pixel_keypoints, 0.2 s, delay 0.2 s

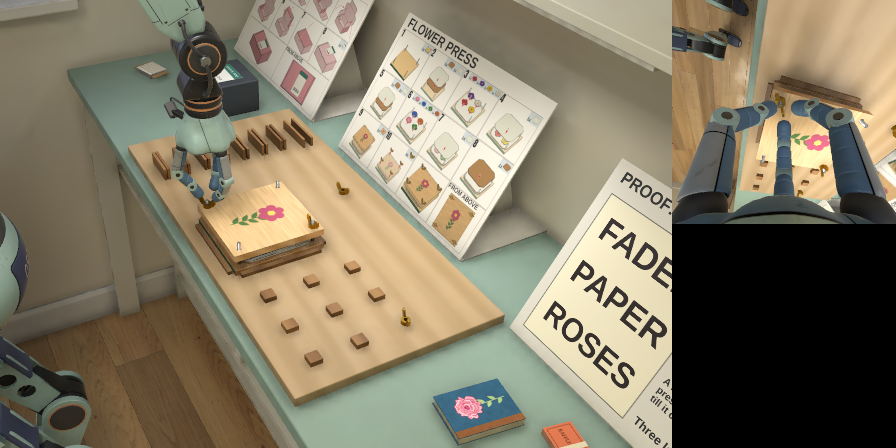R -211 -58 1318, -3 80 60, 96 -13 23, 20, tips 0 -18 146, 16 9 147, -15 9 147. Base. Camera 1632, 3 -81 -59

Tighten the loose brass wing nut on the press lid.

R370352502369454495379437508i500500500m500500500 B500500500
